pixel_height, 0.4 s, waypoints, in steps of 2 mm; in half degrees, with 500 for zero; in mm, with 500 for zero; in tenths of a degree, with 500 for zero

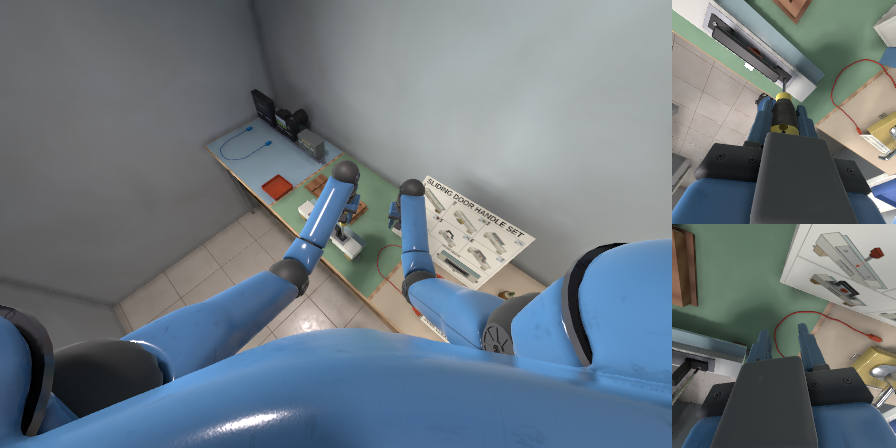R 248 791 470, 0 100 0, 97 0 -23, 40. L 28 686 442, 0 100 0, 95 0 -30, 33. Base. Camera 1684, 0 86 52, 100 0 0

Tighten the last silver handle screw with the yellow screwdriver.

R395225447 L343216500500398500490 B500500500
